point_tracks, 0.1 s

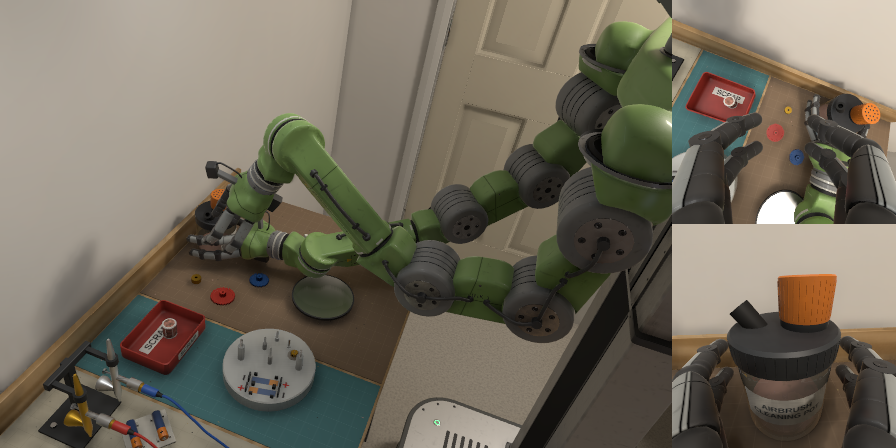R -272 9 1226, -93 -22 30, 38 -53 76, 125, tips 18 -70 147, 18 71 146, -18 71 146, -18 -70 146. L -208 9 1013, -57 53 63, 8 -72 68, 50, tips 18 33 146, 18 -33 147, -18 -33 147, -18 33 147. Base. Camera 828, 12 -79 -60
0: (260.1, 239.7, 1.189)
1: (193.4, 245.5, 1.170)
2: (229.2, 210.6, 1.281)
3: (0.018, -0.070, 0.147)
4: (0.018, 0.071, 0.146)
5: (-0.018, 0.071, 0.146)
6: (-0.018, -0.070, 0.146)
10: (252.5, 190.6, 0.938)
11: (225.3, 214.2, 1.037)
12: (216.9, 242.1, 0.990)
13: (0.018, 0.033, 0.146)
14: (0.018, -0.033, 0.147)
15: (-0.018, -0.033, 0.147)
16: (-0.018, 0.033, 0.147)
base: (0.000, 0.000, 0.000)

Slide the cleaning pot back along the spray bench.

0: (260.9, 240.1, 1.188)
1: (194.1, 245.8, 1.169)
2: (229.8, 210.9, 1.280)
4: (0.018, 0.070, 0.146)
5: (-0.018, 0.070, 0.146)
10: (252.6, 190.5, 0.938)
11: (225.4, 214.2, 1.037)
12: (217.0, 242.0, 0.990)
13: (0.019, 0.033, 0.146)
15: (-0.018, -0.034, 0.147)
16: (-0.018, 0.034, 0.147)
